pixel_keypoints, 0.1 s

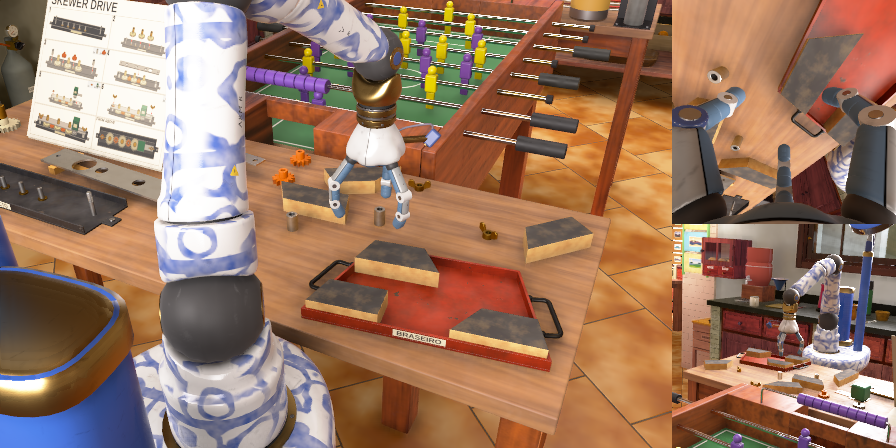R 64 -29 1022, 2 85 53, -38 49 -78, 96, tips 0 -56 147, 48 27 146, -49 29 147. Base. Camera 627, -1 -84 -54

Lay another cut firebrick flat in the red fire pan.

R515356545528430542501479543t500500500i500500500m499500500 B500500500
